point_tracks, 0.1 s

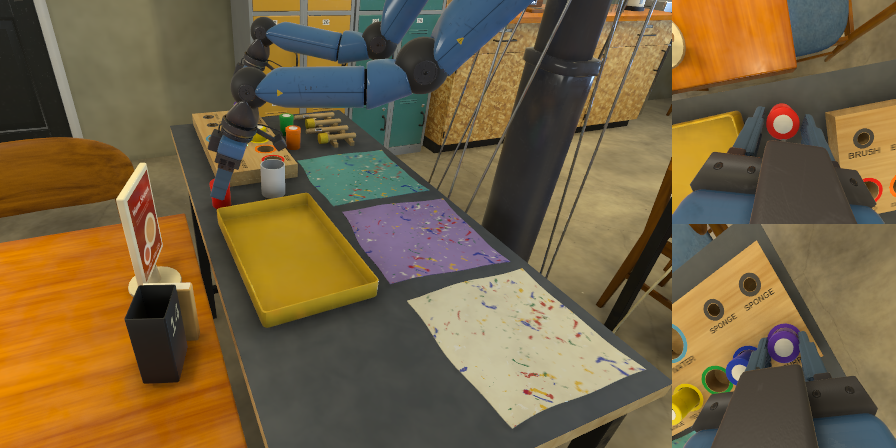R -284 -357 1338, -39 78 49, -3 -54 84, 41. L -245 -82 949, -38 78 49, -4 -55 84, 53. Base. Camera 509, 5 -84 -54
0: (252.3, 66.3, 1.279)
1: (239.0, 107.7, 1.313)
2: (241.9, 101.2, 1.364)
10: (235.2, 135.2, 0.890)
11: (223.0, 176.8, 0.980)
12: (217.1, 193.1, 0.919)
base: (0.000, 0.000, 0.000)

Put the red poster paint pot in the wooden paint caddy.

0: (252.3, 67.0, 1.281)
1: (239.4, 108.1, 1.316)
2: (242.1, 102.3, 1.362)
10: (235.3, 135.2, 0.890)
11: (222.6, 177.0, 0.978)
12: (216.8, 192.7, 0.919)
